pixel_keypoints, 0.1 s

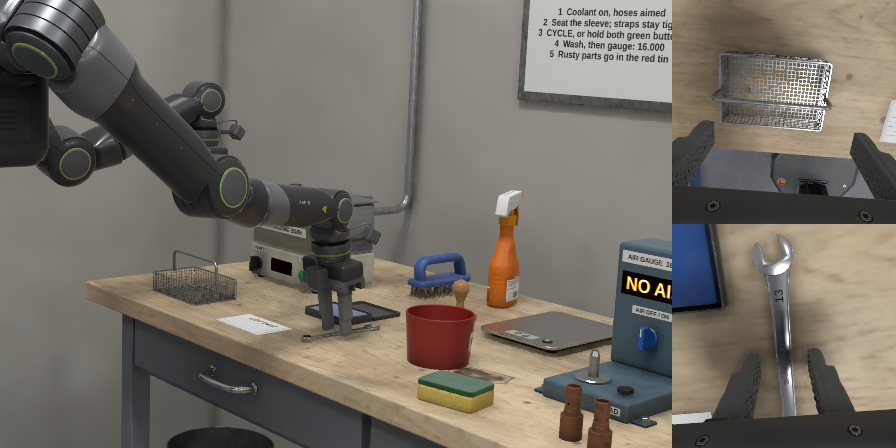R 1 175 1937, 7 97 25, 64 15 -75, 37. L -261 -32 2162, -4 99 16, 65 15 -74, 110. Camera 510, 4 -99 -16

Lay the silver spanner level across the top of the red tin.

R495556501490649501511660501 L366382500
